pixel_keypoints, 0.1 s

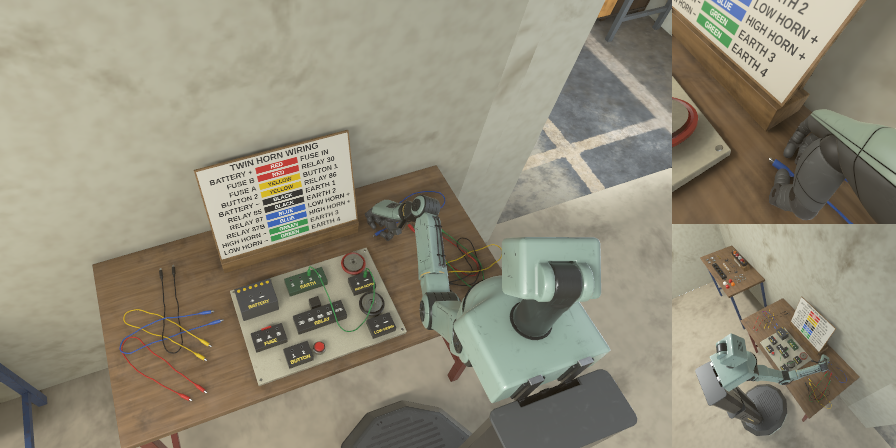R 145 28 1884, -14 64 76, -66 -63 41, 11, tips 22 35 128, 23 77 130, 8 53 88, -14 49 79. Base. Camera 1574, 3 -56 -83

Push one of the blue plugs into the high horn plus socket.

R551472501545513498539504498t500499500i500500500m500500501r500500499
